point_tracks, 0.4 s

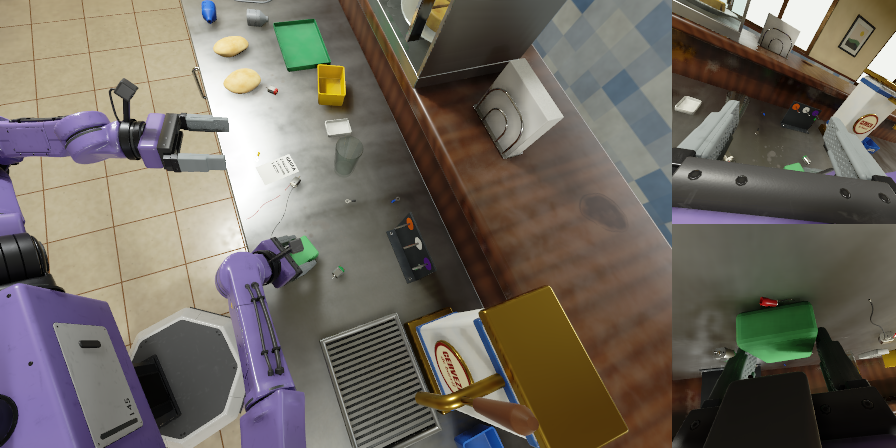R -87 70 764, 42 -12 90, -63 -75 19, 68. L -211 -149 583, 98 -2 21, 14 80 -58, 94. Base. Camera 773, 12 -34 -93
0: (268.4, 263.9, 0.656)
1: (310.0, 266.4, 0.756)
2: (287.6, 238.1, 0.772)
10: (147.3, 139.3, 0.557)
11: (217.4, 163.5, 0.550)
12: (221.6, 122.3, 0.616)
base: (0.000, 0.000, 0.000)

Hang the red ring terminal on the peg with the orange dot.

0: (264.5, 267.0, 0.653)
1: (306.7, 269.1, 0.753)
2: (284.3, 240.7, 0.769)
10: (147.2, 139.3, 0.557)
11: (217.3, 163.5, 0.550)
12: (221.6, 122.3, 0.616)
